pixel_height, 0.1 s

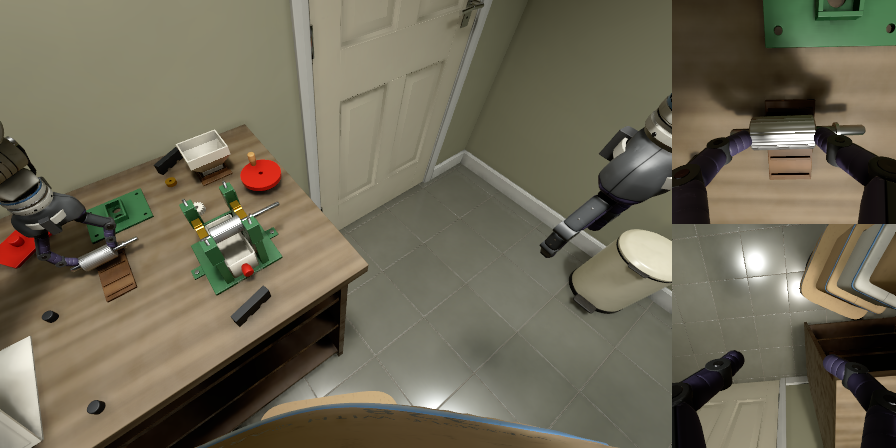R 301 318 219, 0 100 0, -89 0 -46, 69, tips 0 -43 146, 0 42 147. L -478 519 317, 0 100 0, 80 0 60, 52, tips 0 33 145, 0 -35 146. Base. Camera 575, 0 80 59, 100 0 0

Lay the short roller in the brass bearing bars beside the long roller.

R575234256500500500499i500500500 L090244085500500500485t500466488i500547481 B500500500
